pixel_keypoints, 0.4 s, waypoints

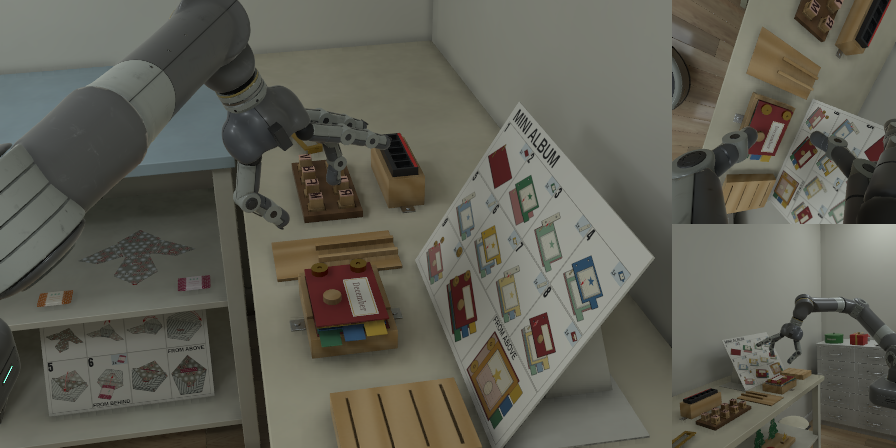R -43 -42 1150, 39 66 64, 77 -62 16, 70, tips 0 -48 174, 30 125 157, 0 46 176, -30 125 157. Base. Camera 746, -3 -86 -52

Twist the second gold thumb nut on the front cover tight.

done
